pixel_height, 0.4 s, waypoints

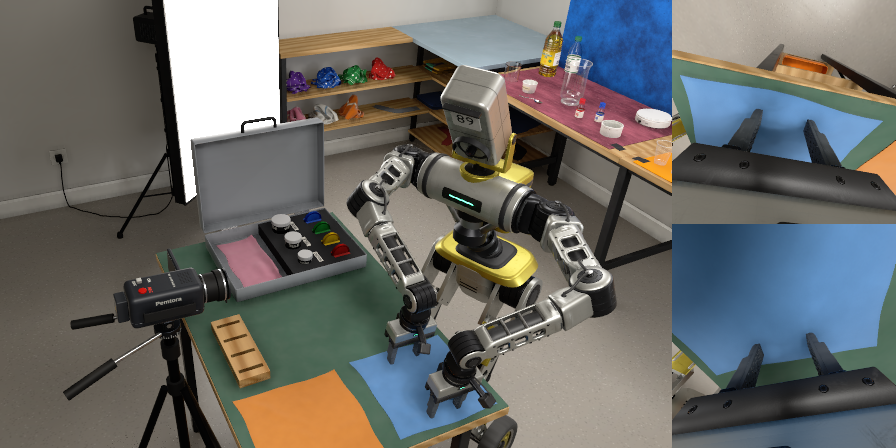R 198 1115 1157, -7 98 16, -91 0 -42, 61. L 274 1115 994, -8 99 15, -91 0 -42, 59. Base. Camera 1130, 2 54 84, 100 -3 0

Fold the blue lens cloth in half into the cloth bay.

R403354013500500500497 L443407013500500500499
